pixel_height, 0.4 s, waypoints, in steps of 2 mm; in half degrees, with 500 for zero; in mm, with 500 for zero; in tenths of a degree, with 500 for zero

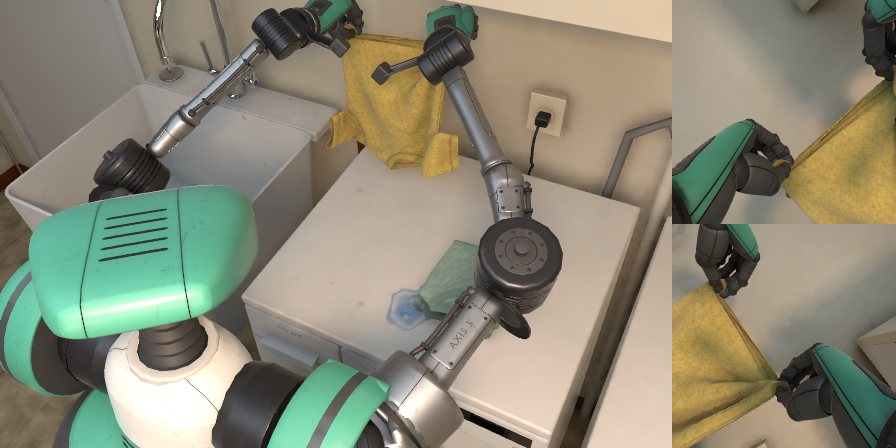R 143 629 1016, 30 80 52, -9 -52 85, 0, tips 16 48 120, 19 61 126, 4 55 124, -12 53 122, -28 55 109. L -27 636 1110, 29 82 49, -46 57 -68, 0, tips 15 -49 120, 21 -56 125, 3 -58 125, -12 -52 121, -27 -54 109. Base. Camera 1831, -6 71 70, 100 9 0

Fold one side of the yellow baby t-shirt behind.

R450049601500499501500t502521488i501479492m500494497r500500500l500501500 L351033597500500500500t504480488i499516493m501508496r500499500l500500500 B500500500
